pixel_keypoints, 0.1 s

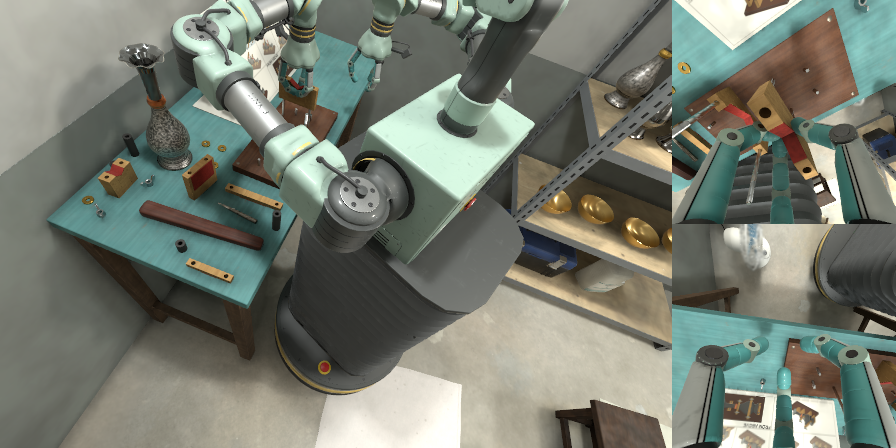R 88 -436 987, -20 51 83, -65 57 -50, 41, tips 0 -29 146, 25 15 146, -25 14 146. L -103 -363 879, -16 49 85, 34 -78 52, 10, tips 0 17 146, 6 -9 142, -6 -9 142. Base. Camera 1522, 18 -53 -83

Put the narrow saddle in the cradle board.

R540228500535279502520291498t500500500i500499500m500501500 L463257537461313530459319536t500477487i484515487m516515487 B500500500
